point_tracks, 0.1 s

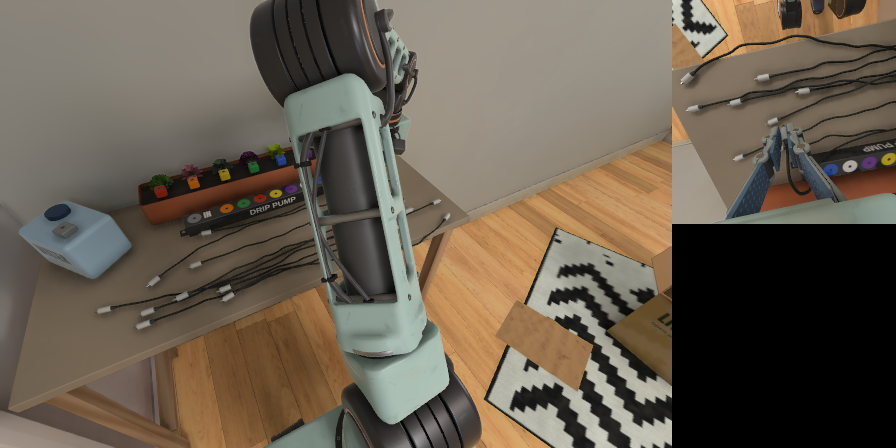R 94 -103 763, -4 65 76, -87 36 -35, 11. Base. Camera 1348, 0 -70 -71
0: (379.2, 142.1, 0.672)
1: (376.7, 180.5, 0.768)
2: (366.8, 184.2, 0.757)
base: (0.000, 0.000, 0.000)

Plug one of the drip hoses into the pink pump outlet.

0: (373.2, 143.9, 0.677)
1: (365.1, 177.9, 0.781)
2: (358.8, 180.4, 0.773)
